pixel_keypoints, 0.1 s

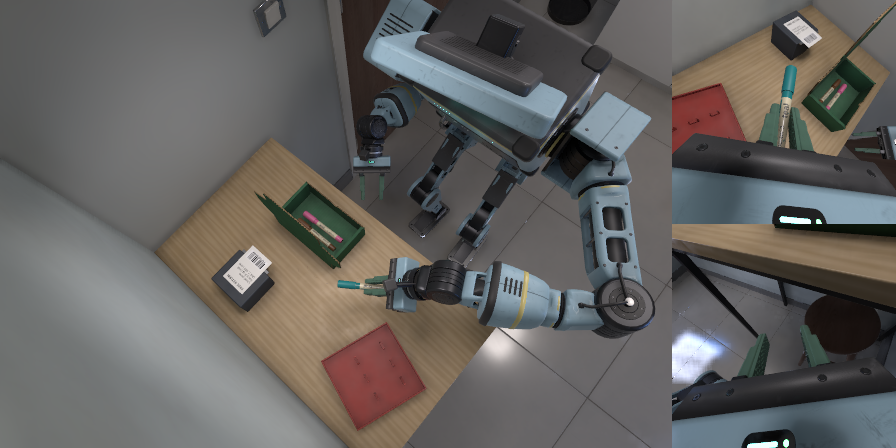R 111 -87 1410, 2 97 25, -99 0 11, 44. L 80 146 1062, -67 14 73, 13 -94 30, 14. Base. Camera 2040, -10 -35 -93

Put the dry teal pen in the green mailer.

R535398500 L566553500529546504527561506 B500500500
